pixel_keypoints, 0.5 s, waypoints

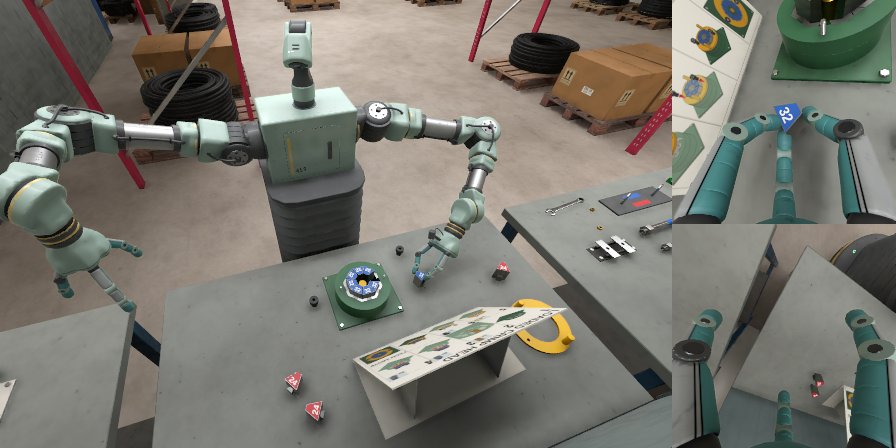R -478 124 638, 0 69 73, 95 -22 20, 142, tips 0 -82 147, 71 41 147, -71 41 147. L 283 161 946, -52 85 7, -78 -51 36, 21, tips 0 32 151, 11 -5 146, -10 -5 147. Base. Camera 1702, 0 -69 -73

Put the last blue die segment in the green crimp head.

R240532500233600500317571500 L608529506584573503591580509t500486497i500508498m501510497 B500500500
